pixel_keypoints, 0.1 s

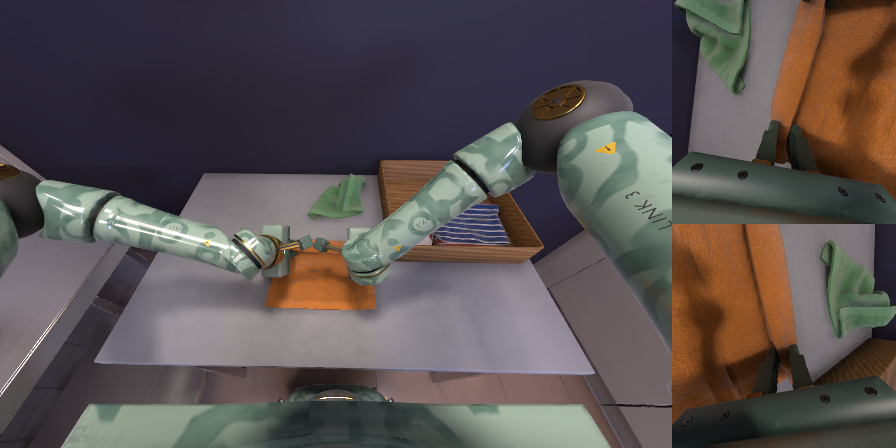R 48 69 593, -3 5 100, 0 -100 5, 17. L -115 65 596, 20 5 98, 0 100 -6, 17. Base. Head 0 52. Camera 1336, 0 -62 -79

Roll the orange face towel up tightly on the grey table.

R523542490517552491517526493 L433540491456547492456526493 B500500500 E501500
